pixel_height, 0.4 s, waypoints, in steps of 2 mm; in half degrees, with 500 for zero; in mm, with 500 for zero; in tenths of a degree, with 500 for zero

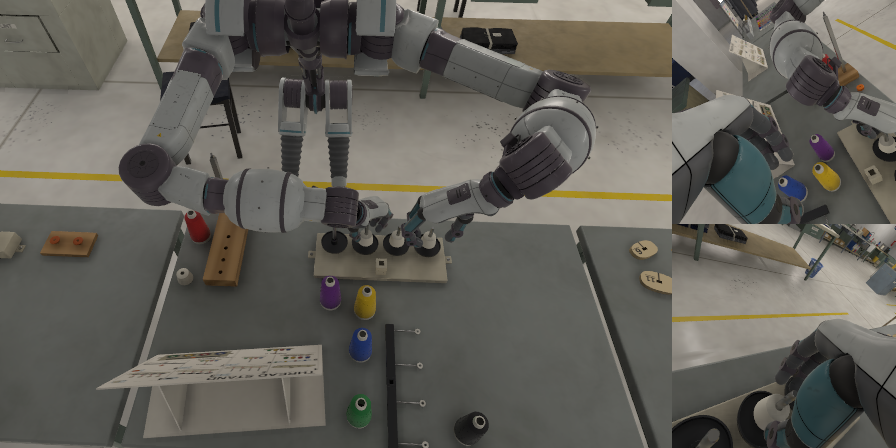R 90 983 680, 0 100 1, 79 -1 61, 47, tips 22 24 153, 34 92 154, 9 91 155. L 203 724 490, 0 100 -1, 100 0 3, 46, tips 21 -25 153, 34 -91 155, 9 -92 154. Base. Camera 1850, 0 81 58, 100 0 0

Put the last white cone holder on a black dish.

R360215468500500500499t500500500i500500500m500500500 L433234563t500500500m500500500 B500500500
